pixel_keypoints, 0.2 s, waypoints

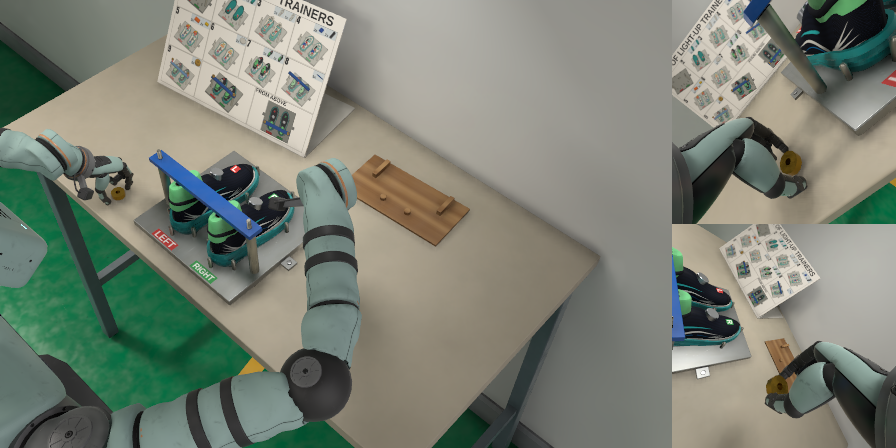R -5 -11 1319, -1 64 77, 23 -75 62, 11, tips 13 22 104, 13 55 105, 5 38 53. L -439 -63 1582, 0 64 77, -63 60 -50, 24, tips 13 -14 104, 13 -64 105, 5 -37 63. Base. Camera 1195, 1 -64 -77

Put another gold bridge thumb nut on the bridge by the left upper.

R497414500495495503497482497t502521493i503479492m500500500 L269389500275460501290443499t500495500i500505500m501500500 B500500500
